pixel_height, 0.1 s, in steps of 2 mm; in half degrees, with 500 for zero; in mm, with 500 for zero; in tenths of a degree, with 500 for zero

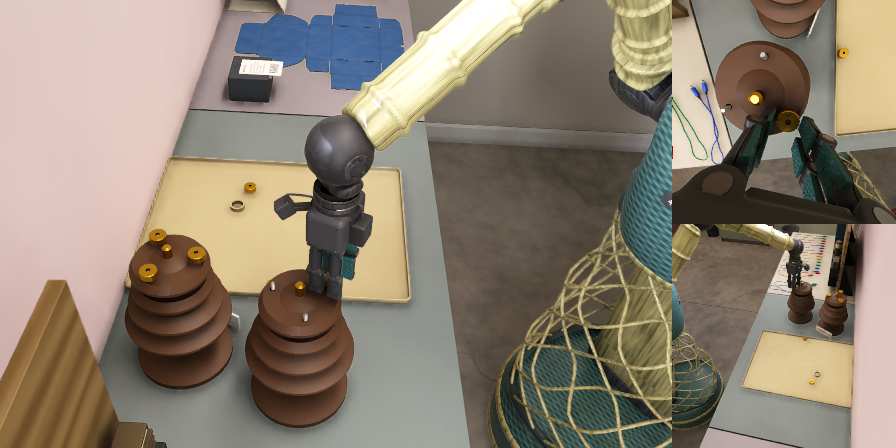R 27 701 628, 0 100 0, 42 0 91, 33. Base. Camera 1765, 3 69 73, 100 -5 0

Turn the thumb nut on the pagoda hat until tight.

R332270532500443500507 B500500500
